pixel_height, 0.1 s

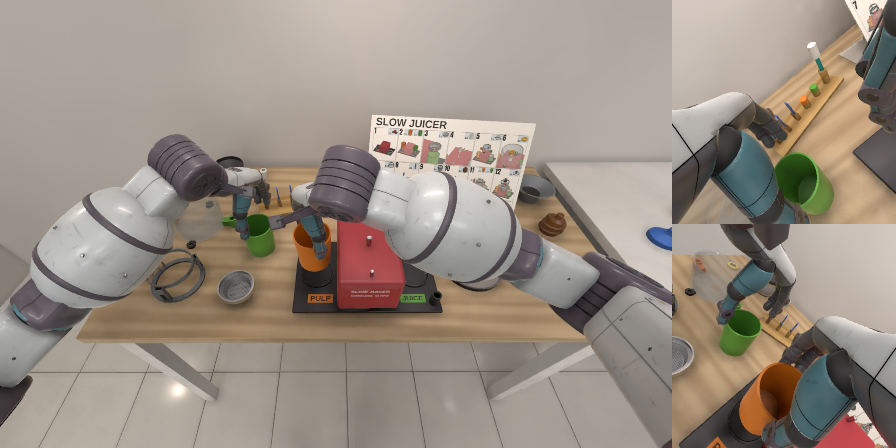R -50 475 396, 0 100 -1, -35 1 94, 73, tips 22 11 153, 34 104 155, 9 103 154. L -202 508 489, 0 100 0, -17 0 -98, 98, tips 21 1 153, 33 -117 155, 9 -117 154. Base. Head 0 48. Camera 642, 0 74 67, 100 0 0

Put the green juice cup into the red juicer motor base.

R313243136500500500485t501518499i499490500m500492499 L252214134500500500501t500499500i500500500m500500500 B500500500 E500500
